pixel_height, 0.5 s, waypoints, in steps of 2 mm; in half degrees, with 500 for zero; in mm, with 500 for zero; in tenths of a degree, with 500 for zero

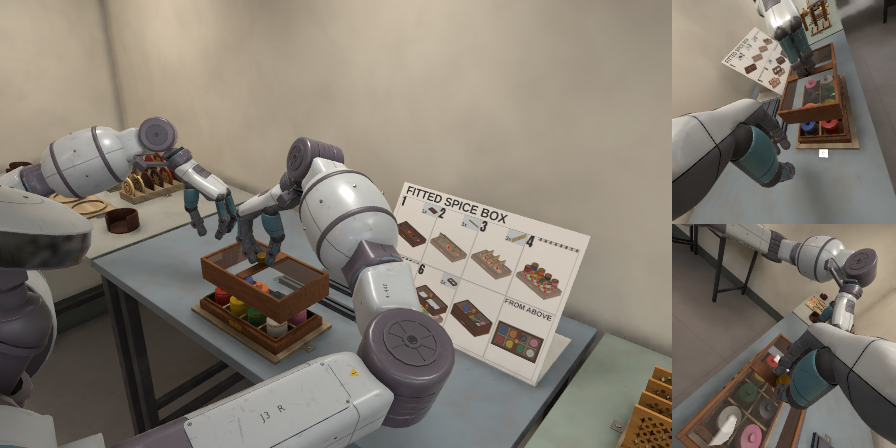R -152 539 983, -2 100 2, -87 -3 50, 13, tips 21 40 153, 34 73 155, 9 73 154. L -298 567 1158, 0 100 0, -98 0 20, 25, tips 21 -35 153, 30 -80 155, 6 -80 155. Base. Camera 1511, 0 43 90, 100 -1 0

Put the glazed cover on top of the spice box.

R259264469498497506487t502521493i498489496m499490496 L210229472500500500499t500500500i500499500m500500500 B500500500
